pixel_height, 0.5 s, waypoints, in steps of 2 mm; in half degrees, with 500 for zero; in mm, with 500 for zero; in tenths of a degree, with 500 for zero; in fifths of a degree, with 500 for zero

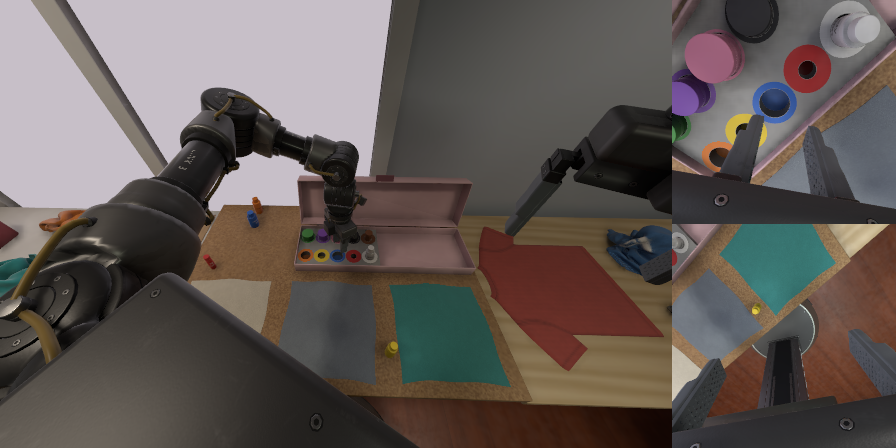R 255 184 143, 0 100 0, 87 0 -50, 110. L 12 560 437, 1 100 0, 48 0 -88, 37. Base. Head 30 47. Camera 1464, 0 73 68, 100 0 0

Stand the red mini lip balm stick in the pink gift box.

R581243640 L278246450500500501503 B500500500 E500501
